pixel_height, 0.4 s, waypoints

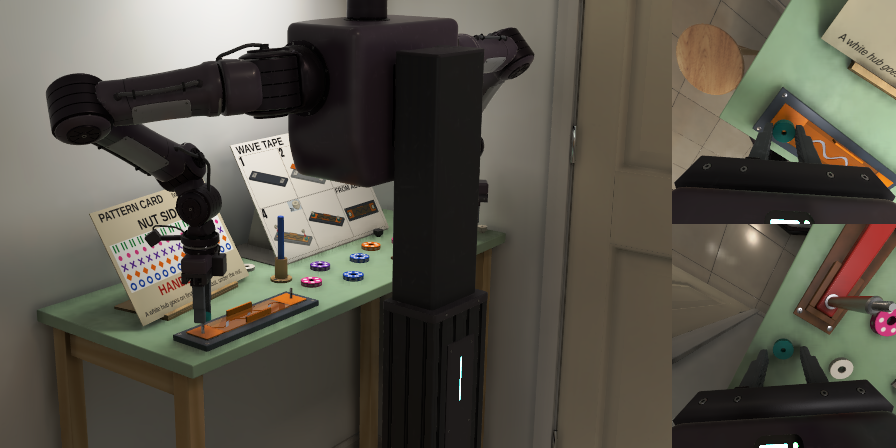R 318 701 2490, 0 100 0, -100 0 7, 45. L -247 676 1820, 0 100 0, 11 0 99, 31. Base. Camera 732, 0 27 96, 100 0 0

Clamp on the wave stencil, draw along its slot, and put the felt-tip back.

R462234015500502500500 L202323033499500500494 B500500500
